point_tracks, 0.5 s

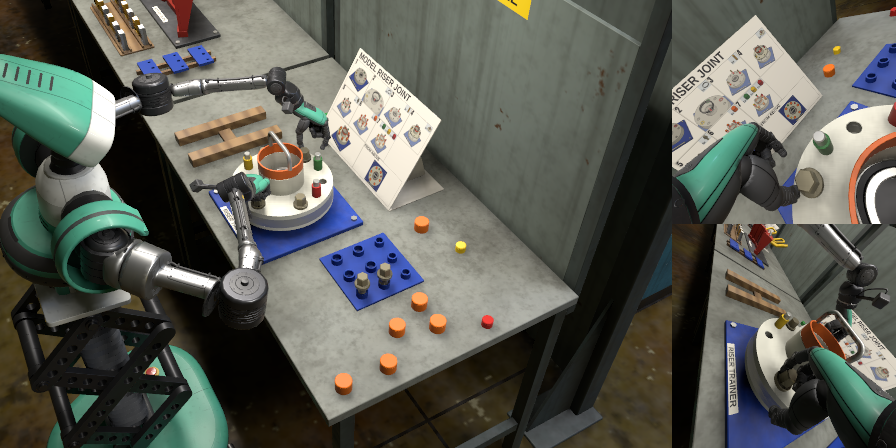R -219 -46 1863, 7 62 78, 15 -78 61, 31, tips 15 19 124, 22 86 126, 6 43 74, -10 41 66, -21 39 60. L -64 -222 2035, -6 79 61, -99 5 -16, 29, tips 13 -14 125, 15 -73 126, 6 -43 74, -10 -40 67, -22 -39 60. Base. Camera 2220, -1 -72 -70
0: (242.7, 174.2, 1.769)
1: (248.5, 213.0, 1.847)
2: (252.8, 197.9, 1.878)
3: (0.015, 0.019, 0.124)
4: (0.022, 0.086, 0.126)
5: (0.006, 0.043, 0.074)
6: (-0.010, 0.041, 0.066)
7: (-0.021, 0.039, 0.060)
10: (314.2, 107.0, 1.962)
11: (303.8, 144.9, 2.031)
12: (320.8, 144.4, 2.039)
13: (0.013, -0.014, 0.125)
14: (0.015, -0.073, 0.126)
15: (0.006, -0.043, 0.074)
16: (-0.010, -0.040, 0.067)
17: (-0.022, -0.039, 0.060)
base: (0.000, 0.000, 0.000)

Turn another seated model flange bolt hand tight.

0: (246.7, 166.1, 1.792)
1: (251.2, 203.7, 1.873)
2: (258.4, 191.5, 1.898)
4: (0.015, 0.074, 0.125)
7: (-0.021, 0.039, 0.059)
10: (303.8, 112.6, 1.946)
11: (295.0, 151.0, 2.013)
12: (309.2, 149.5, 2.025)
13: (0.014, -0.022, 0.124)
16: (-0.010, -0.041, 0.067)
17: (-0.021, -0.039, 0.060)
base: (0.001, -0.001, -0.004)
